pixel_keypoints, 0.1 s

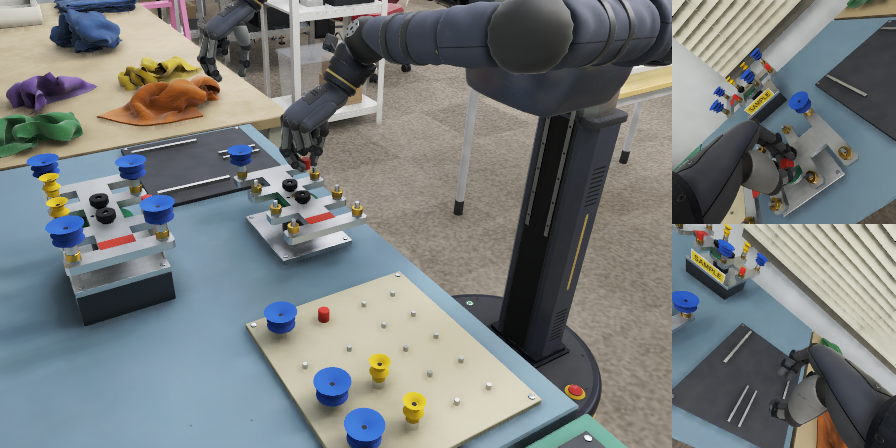R -217 -308 1203, 0 85 52, -87 25 -42, 37, tips 15 21 124, 24 72 125, 6 73 125, -10 40 66, -21 39 59. L -53 -108 1010, -1 85 52, 91 -21 36, 7, tips 15 -34 124, 24 -55 125, 6 -57 126, -10 -42 56, -22 -42 51. Base. Camera 547, 1 -85 -52

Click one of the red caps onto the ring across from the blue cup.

R387181500407270501379276499t500500500i500500500m500500501r500500500l499500500 L462286540470384536459387539t500490497i498506498m500506497r499499500l500500500
